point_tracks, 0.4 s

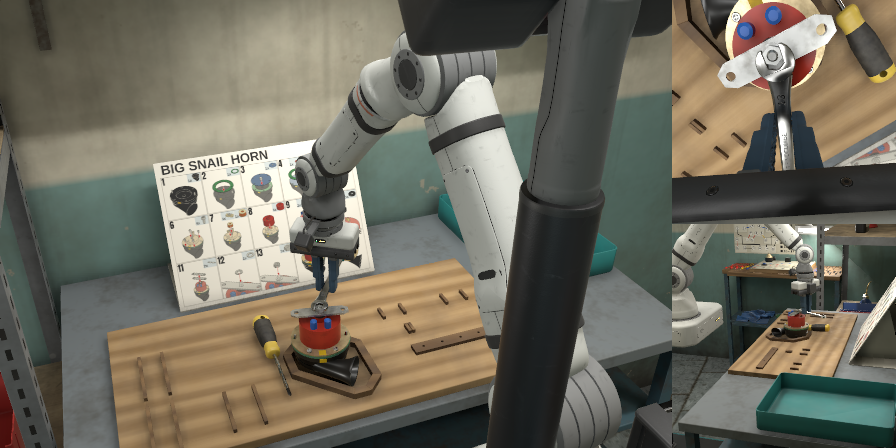R -17 106 1235, 3 85 53, -97 -11 23, 13. Base. Camera 1704, -1 -87 -50
0: (323.1, 225.6, 1.172)
1: (334.7, 283.8, 1.232)
2: (316.5, 281.3, 1.239)
base: (0.000, 0.000, 0.000)

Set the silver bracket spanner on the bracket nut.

0: (324.5, 227.1, 1.172)
1: (332.5, 285.0, 1.233)
2: (321.8, 283.1, 1.239)
